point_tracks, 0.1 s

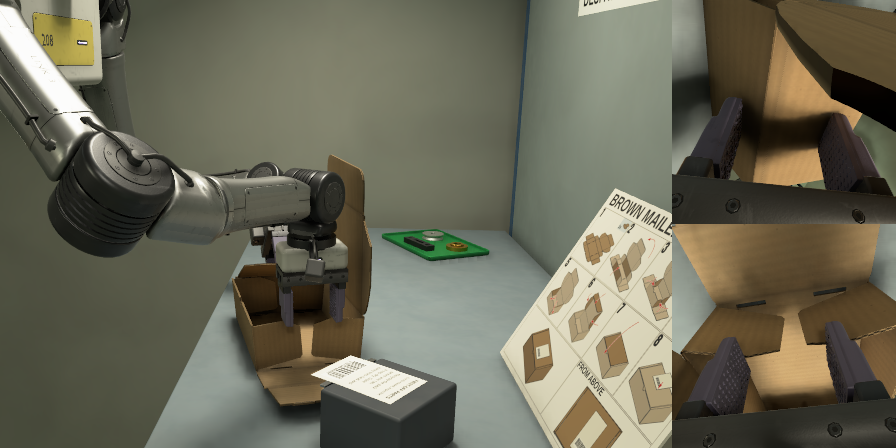R -35 128 1025, 0 97 23, -97 5 -25, 61. L -91 78 1223, 17 85 -50, 20 -53 -82, 62. Base. Camera 1253, 2 -98 -22
0: (310.6, 231.2, 0.998)
1: (337.8, 309.0, 1.036)
2: (283.2, 313.9, 1.015)
10: (273.5, 210.0, 1.283)
11: (285.7, 256.4, 1.189)
12: (279.1, 279.0, 1.256)
base: (0.000, 0.000, 0.000)

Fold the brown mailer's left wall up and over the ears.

0: (308.8, 240.3, 0.999)
1: (333.0, 318.6, 1.035)
2: (282.4, 322.4, 1.016)
10: (273.5, 209.6, 1.274)
11: (285.1, 259.8, 1.185)
12: (278.0, 279.7, 1.254)
